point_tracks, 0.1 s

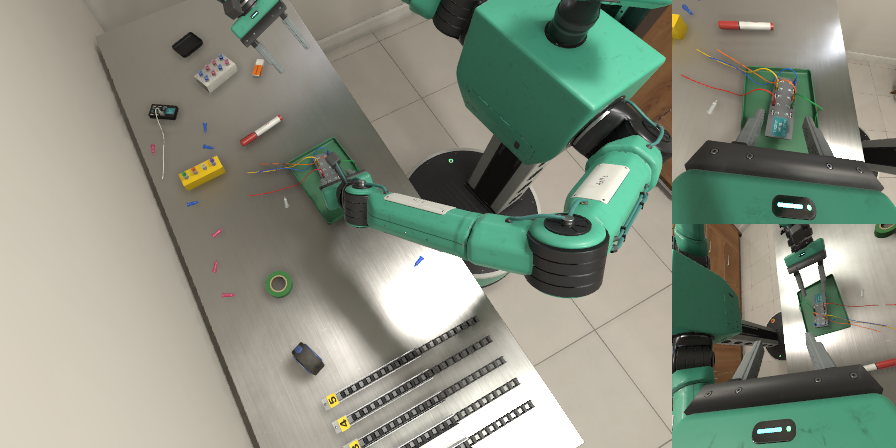R -94 -357 896, 64 60 48, -76 59 26, 62. L 2 -109 1027, -24 -35 91, 92 -38 10, 57. Base. Camera 988, -4 -37 -93
0: (249.0, 6.5, 0.838)
1: (304.8, 41.0, 0.885)
2: (276.5, 67.8, 0.907)
10: (349.1, 191.8, 0.918)
11: (350.4, 172.2, 1.031)
12: (321.1, 183.9, 1.023)
base: (0.000, 0.000, 0.000)

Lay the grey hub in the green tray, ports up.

0: (248.9, 6.6, 0.838)
1: (304.7, 41.1, 0.886)
2: (276.4, 67.9, 0.907)
10: (349.9, 187.0, 0.879)
11: (355.6, 165.9, 0.993)
12: (316.4, 181.4, 0.983)
